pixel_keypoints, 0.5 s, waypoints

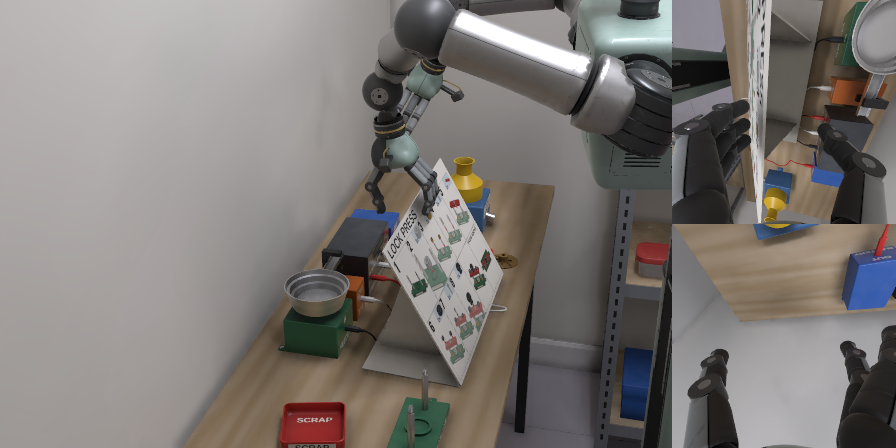R 178 -260 2271, -29 67 68, -41 56 -72, 126, tips 0 -76 145, 23 102 129, 0 74 147, -23 102 129. L 134 -38 1855, 20 90 38, -93 5 36, 79, tips 0 49 145, 23 -47 147, 0 -47 147, -23 -48 147. Base. Camera 1056, -4 -90 -44

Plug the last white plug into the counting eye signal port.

R590279500t500500500i500499501m500500500r500500500 L550354450526441454579447456t500500500i500499500m500500500r500499500 B500500500
